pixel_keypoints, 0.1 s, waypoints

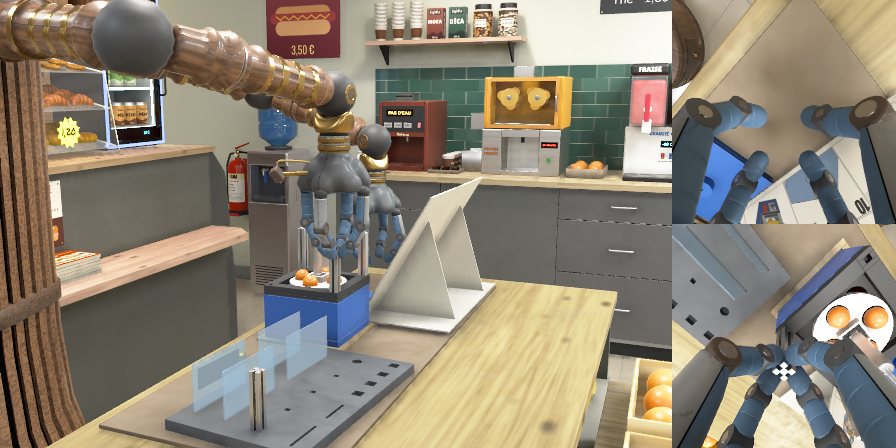R -2 46 1368, 1 98 17, 42 -16 90, 10, tips 0 -15 178, 15 0 178, 0 15 178, -15 0 178. L 94 76 1840, 0 98 18, 41 -16 90, 54, tips 0 36 179, 37 0 179, 0 -37 179, -36 0 179. Base. Camera 493, -1 -98 -18

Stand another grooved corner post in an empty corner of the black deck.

R498440500493538498502532502t500496500i504500501m500504501r496500500 L537473500542539502531549498t500501500i501500499m500500500r500500500 B500500500
